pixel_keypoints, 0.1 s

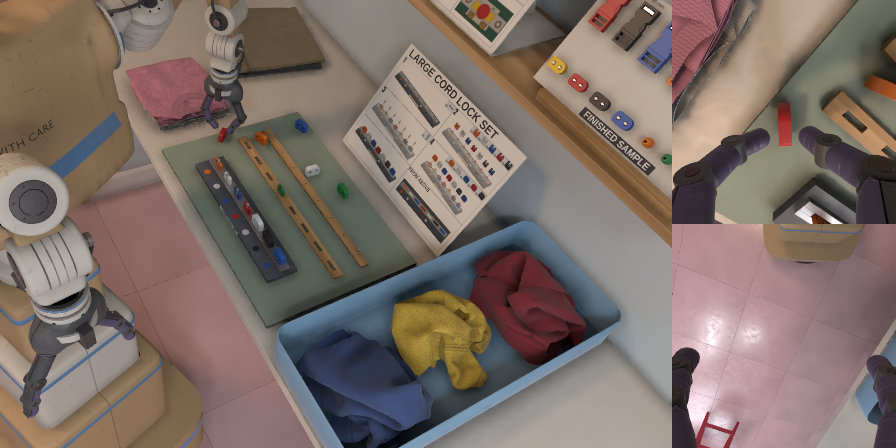R -325 184 849, -15 64 75, 63 -53 57, 126, tips 0 -74 146, 0 74 147. L -276 -239 1616, -15 64 75, 95 30 -7, 22, tips 0 20 146, 0 -19 147. Base. Camera 1153, 14 -64 -75

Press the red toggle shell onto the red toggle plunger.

R233637500197770500293659500 L388301506394361506381356506t500499500i500500500 B500500500
